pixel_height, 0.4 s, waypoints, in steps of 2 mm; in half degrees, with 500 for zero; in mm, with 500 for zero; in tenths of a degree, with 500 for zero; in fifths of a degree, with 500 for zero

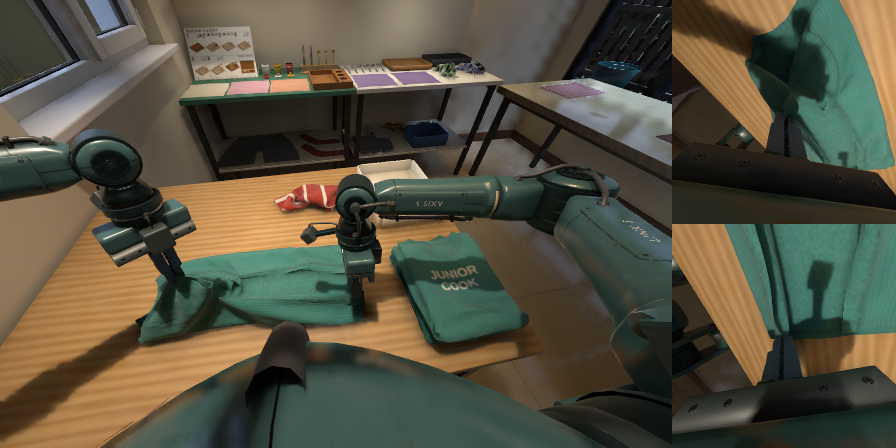R 41 449 244, 5 96 -26, -9 27 96, 2. L -284 365 230, 2 98 -20, 61 15 78, 3. Base. Head -10 46. Camera 1311, 0 72 69, 100 0 0

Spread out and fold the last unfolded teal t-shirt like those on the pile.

R353282425480500496498 L192257456500490508498 B500500500
